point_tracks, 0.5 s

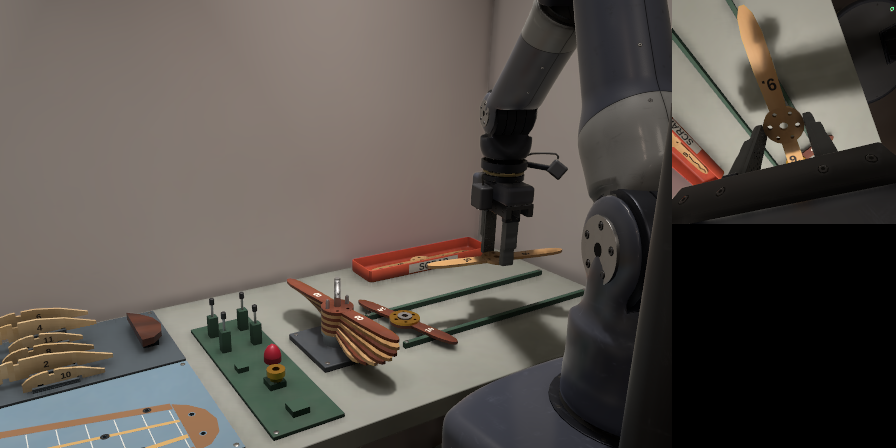R 260 45 1030, 0 95 31, 28 30 -91, 48. Base. Camera 476, 0 -95 -30
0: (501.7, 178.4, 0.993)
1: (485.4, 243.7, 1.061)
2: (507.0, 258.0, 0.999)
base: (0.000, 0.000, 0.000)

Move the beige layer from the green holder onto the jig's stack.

0: (451.6, 166.7, 0.958)
1: (445.8, 235.8, 1.024)
2: (449.2, 248.9, 0.964)
